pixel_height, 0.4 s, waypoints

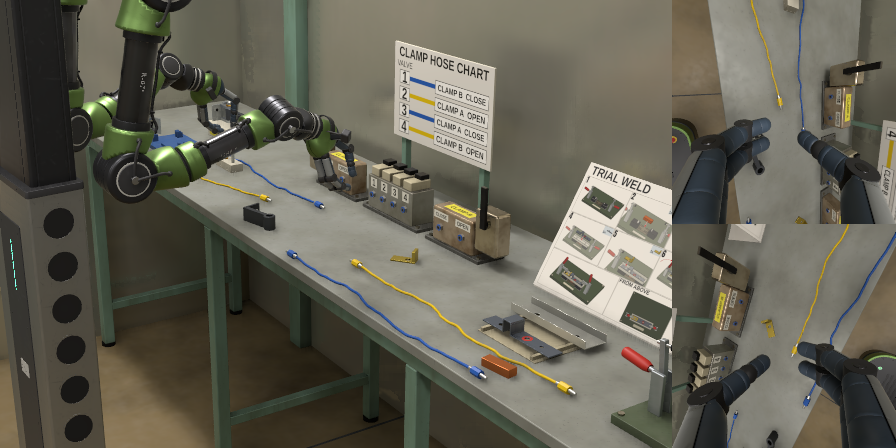R 21 732 2270, 47 86 20, -45 43 -78, 29, tips 0 -24 145, 12 23 147, -12 23 147. L -290 733 2748, 35 86 37, 81 -48 34, 29, tips 0 23 145, 12 -23 147, -12 -23 147. Base. Camera 976, 0 35 94, 100 0 0

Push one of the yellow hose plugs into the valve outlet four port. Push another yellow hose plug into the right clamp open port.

R346177244500500500501t500500500i500500499m500500499 L225121243500500500499t500500500i500500500m500500500 B507378495
